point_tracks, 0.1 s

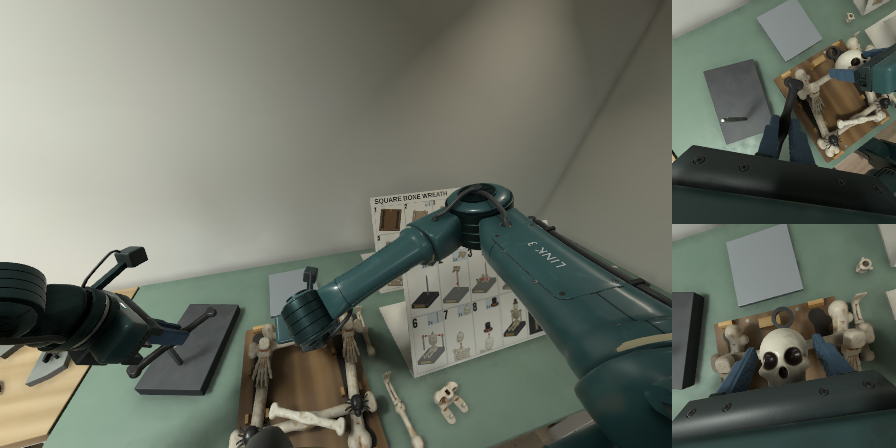R -65 232 502, -12 48 87, 97 -13 21, 76. L -271 185 377, 24 53 81, 86 28 -43, 15. Base. Camera 572, 0 -84 -55
0: (306.4, 321.6, 0.398)
1: (284.1, 331.5, 0.493)
2: (326.8, 321.8, 0.512)
10: (94.9, 320.4, 0.280)
11: (179.7, 338.1, 0.370)
12: (168.3, 328.1, 0.385)
base: (0.000, 0.000, 0.000)

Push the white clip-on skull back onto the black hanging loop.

0: (306.7, 321.2, 0.397)
1: (293.3, 329.2, 0.496)
2: (318.2, 323.4, 0.508)
10: (94.8, 320.3, 0.280)
11: (177.1, 335.9, 0.373)
12: (170.6, 330.1, 0.382)
